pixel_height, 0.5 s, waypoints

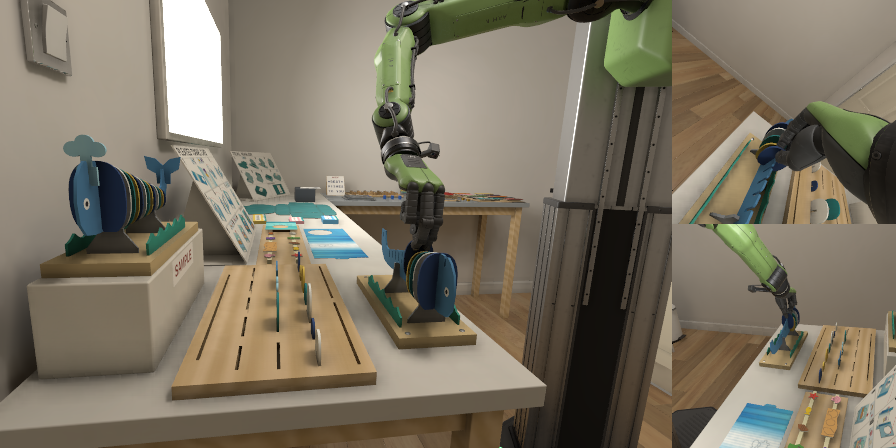R 133 121 541, -3 99 -15, 22 -14 -97, 0, tips 16 42 124, 21 56 125, 4 55 125, -10 40 66. Base. Camera 250, 1 18 98, 100 -3 0

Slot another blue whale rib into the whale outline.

R419240129500501500509t498492500i500503500m500505500r500500500 B500500500
